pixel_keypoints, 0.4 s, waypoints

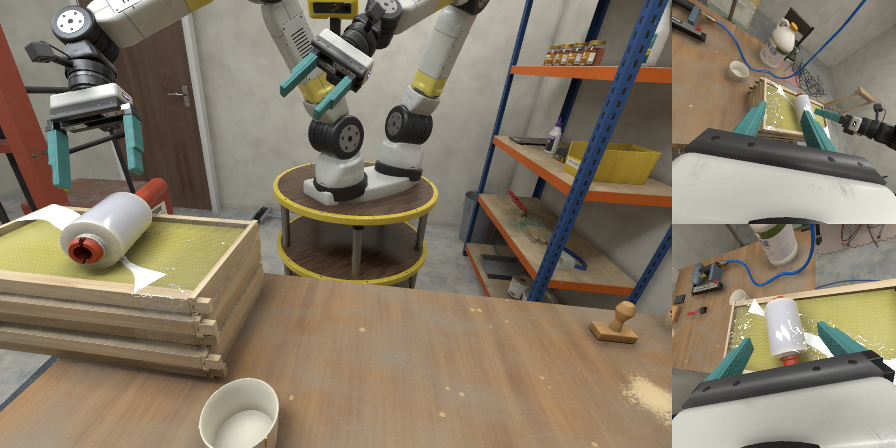R -391 -84 517, 22 96 -18, -98 21 -3, 110. L -57 -216 542, -56 74 -36, -81 -58 5, 60. Camera 1276, 3 -89 -46

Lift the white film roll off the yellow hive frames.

R265414465312505462230531461 L504255500
